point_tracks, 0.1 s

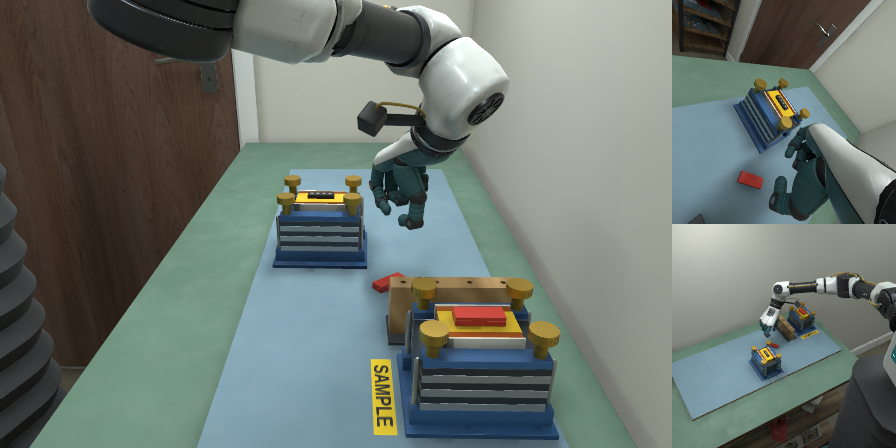R 81 -3 722, 2 91 42, -42 -37 83, 16, tips 17 25 106, 17 69 108, 6 44 75, -10 40 66, -21 39 59. Base. Camera 398, -1 -91 -41
0: (397.6, 133.8, 0.672)
1: (402.1, 226.2, 0.707)
2: (388.1, 216.2, 0.737)
3: (0.017, 0.025, 0.106)
4: (0.017, 0.069, 0.108)
5: (0.006, 0.044, 0.075)
6: (-0.010, 0.040, 0.066)
7: (-0.021, 0.039, 0.059)
base: (0.000, 0.000, 0.000)

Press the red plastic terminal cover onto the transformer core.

0: (394.1, 151.1, 0.668)
1: (400.2, 242.9, 0.703)
2: (382.5, 233.3, 0.731)
3: (0.017, 0.024, 0.106)
6: (-0.010, 0.040, 0.067)
7: (-0.020, 0.039, 0.060)
